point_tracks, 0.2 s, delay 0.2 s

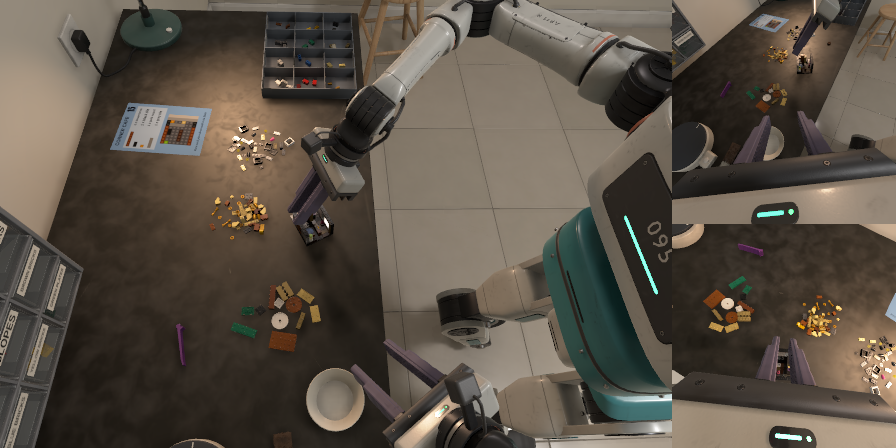R -74 -21 805, -49 59 64, -41 -81 43, 18. L 59 201 599, -45 -18 87, 80 -51 31, 50. Camera 1543, 4 -47 -88
0: (326.4, 170.8, 0.728)
1: (300.6, 219.9, 0.797)
2: (293.4, 204.5, 0.813)
10: (429.3, 408.6, 0.494)
11: (393.8, 346.8, 0.610)
12: (356.5, 376.6, 0.588)

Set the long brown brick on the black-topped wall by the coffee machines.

0: (300.3, 216.3, 0.685)
1: (282.9, 267.9, 0.760)
2: (277.6, 232.5, 0.795)
10: (429.0, 408.9, 0.494)
11: (393.6, 346.9, 0.610)
12: (356.2, 376.8, 0.588)
